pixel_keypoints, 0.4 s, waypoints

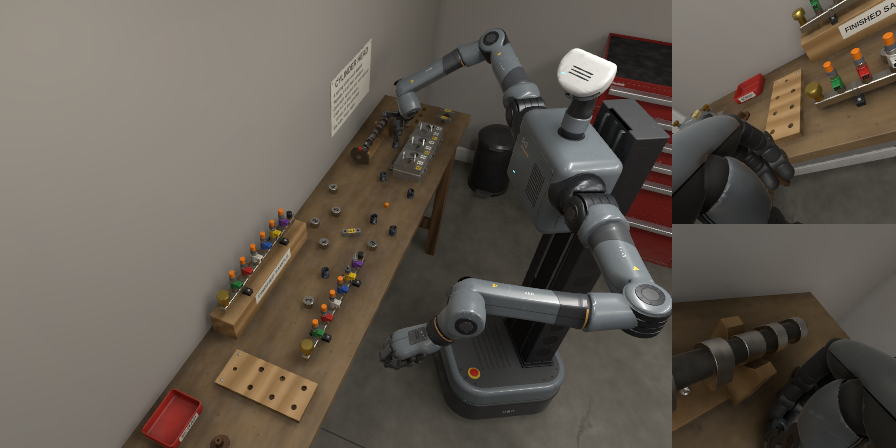R 251 -367 2033, 0 71 70, 1 -70 71, 8, tips 17 32 123, 24 57 124, 6 56 125, -13 41 59. L 157 309 1153, 1 71 71, 100 -3 2, 41, tips 17 -18 124, 26 -75 124, 6 -76 125, -13 -40 67. Base. Camera 1194, 0 -71 -71

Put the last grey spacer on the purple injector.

R563312469561354473560351469t502519494i499490496m500490495r500501499 L572655500t500500500i500500500m500500499r500500500 B500500500
